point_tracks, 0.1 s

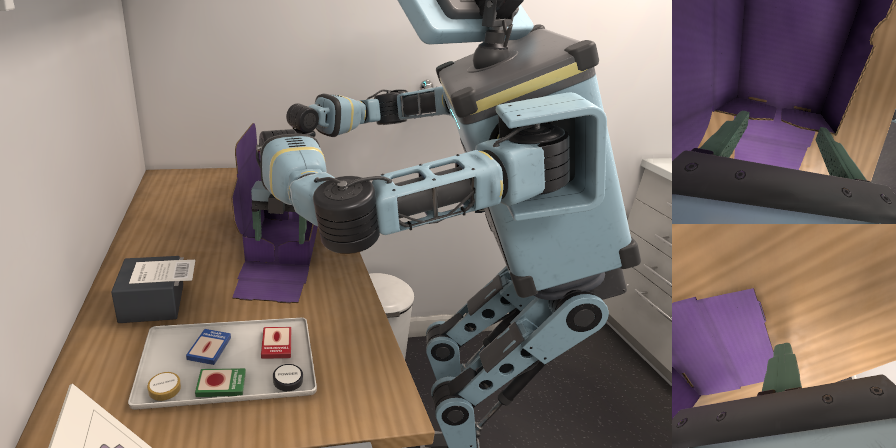R -100 -111 1480, -3 89 45, 7 -45 89, 0. L -125 27 1111, -4 88 47, 100 8 -5, 87. Base. Camera 1409, 4 -89 -45
0: (301.5, 147.2, 1.425)
1: (301.0, 187.1, 1.471)
2: (301.8, 184.6, 1.488)
10: (278.4, 185.6, 1.055)
11: (302.7, 236.7, 1.109)
12: (255.3, 233.0, 1.114)
base: (0.000, 0.000, 0.000)

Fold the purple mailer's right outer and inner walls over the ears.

0: (301.1, 154.6, 1.434)
1: (300.6, 194.1, 1.480)
2: (301.4, 191.5, 1.497)
10: (278.6, 192.0, 1.062)
11: (302.9, 242.7, 1.115)
12: (255.5, 239.1, 1.120)
